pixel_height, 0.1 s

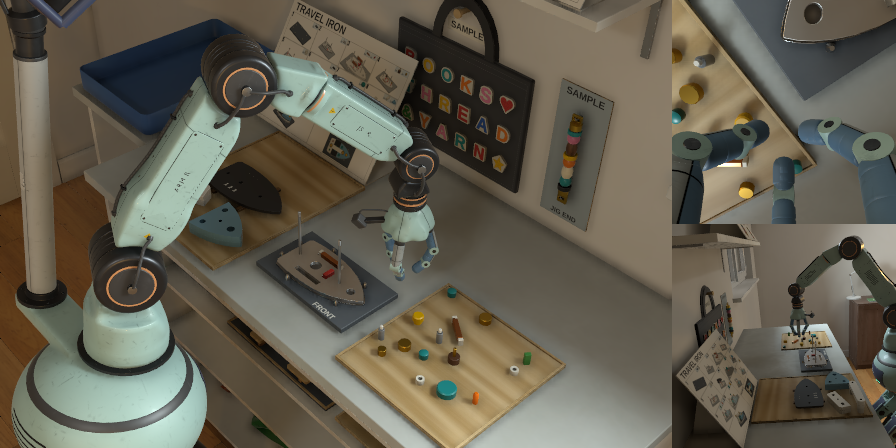R 134 1157 1331, -1 100 0, 41 1 91, 27, tips 0 -22 147, 19 11 147, -19 11 146. Base. Camera 1261, 0 62 78, 100 0 0

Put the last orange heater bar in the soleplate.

R419278091500467500501t500500500i500500500m501500500
